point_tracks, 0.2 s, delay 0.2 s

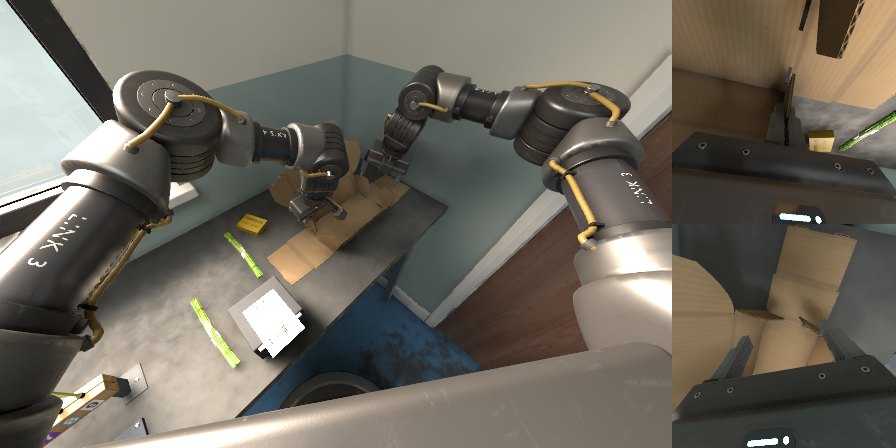R 135 -148 712, -13 39 91, 94 34 -1, 94. L -87 -17 676, -24 43 87, -72 53 -46, 2. Base. Head -9 49. Camera 554, 0 -65 -76
0: (391.3, 150.2, 0.602)
1: (360.6, 169.9, 0.713)
2: (394.6, 182.3, 0.711)
10: (312.0, 196.0, 0.571)
11: (303.0, 219.2, 0.671)
12: (308.8, 215.3, 0.681)
base: (0.000, 0.000, 0.000)
head: (-0.150, 0.862)

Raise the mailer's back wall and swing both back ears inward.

0: (393.0, 146.1, 0.600)
1: (365.0, 167.0, 0.721)
2: (399.1, 189.0, 0.682)
10: (323.7, 211.9, 0.574)
11: (307.0, 224.5, 0.676)
12: (312.1, 221.0, 0.685)
